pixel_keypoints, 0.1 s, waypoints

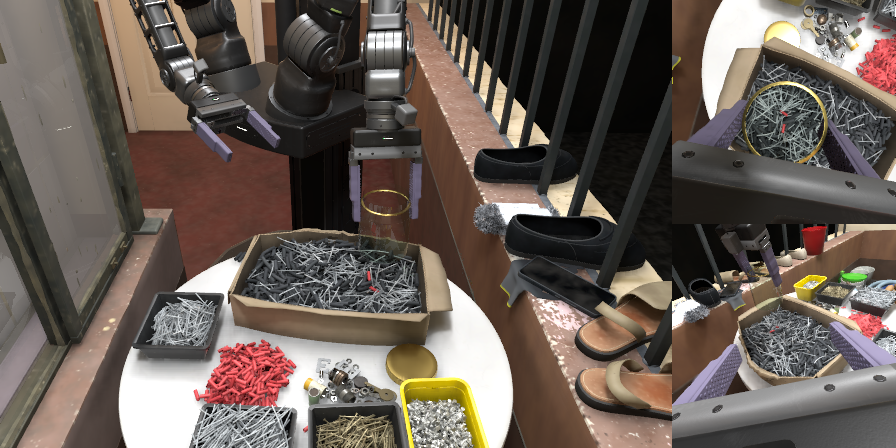R -170 -155 1048, 66 66 -36, -69 33 -65, 110. L 85 -20 906, 2 96 28, -100 5 -8, 88. Camera 1397, 1 -83 -56

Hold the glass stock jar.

R413389496474415483426447485 L510360541484462540536459539
